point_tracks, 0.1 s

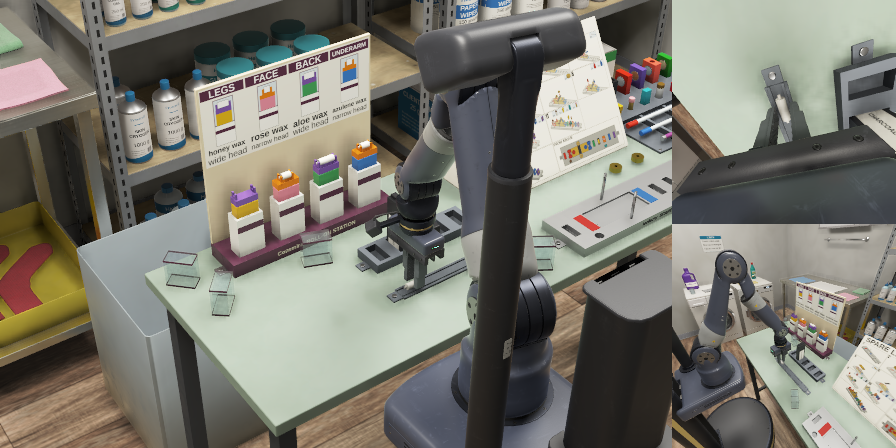R 148 101 1926, 2 81 59, -57 -48 67, 19. Base. Camera 1245, -2 -81 -59
0: (415.4, 225.3, 1.856)
1: (419.9, 281.9, 1.913)
2: (407.1, 271.3, 1.939)
base: (0.000, 0.000, 0.000)

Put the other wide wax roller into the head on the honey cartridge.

0: (415.2, 227.8, 1.858)
1: (419.7, 284.3, 1.915)
2: (406.9, 273.6, 1.942)
